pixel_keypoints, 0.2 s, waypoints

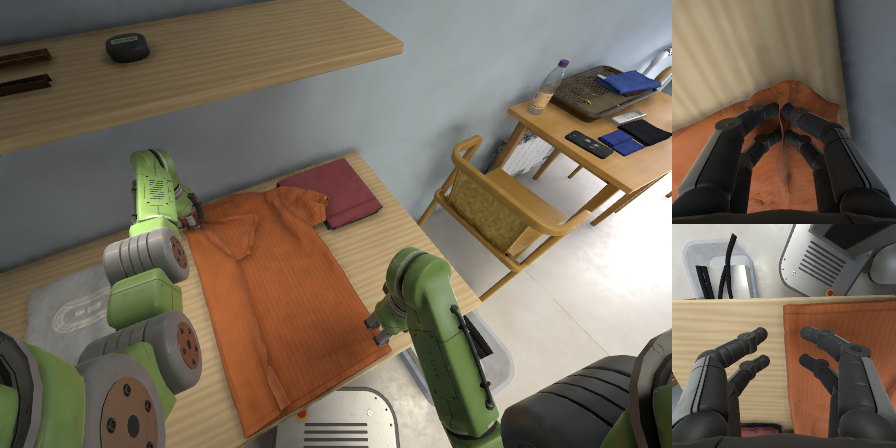R 122 225 622, 0 58 82, -89 37 -26, 36, tips 18 -26 147, 18 26 147, -18 26 147, -18 -26 146. L -442 -10 883, -5 50 87, -10 -87 49, 0, tips 18 3 147, 18 -12 147, -18 -9 148, -18 7 148. Base. Head 0 54. Camera 746, 0 -58 -81

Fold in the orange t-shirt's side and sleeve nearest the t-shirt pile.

R564623500563643499545658501t500500500i500500500m500499500r500500500 L343462500t500466475i500549462m500547461r500453460 B500500500
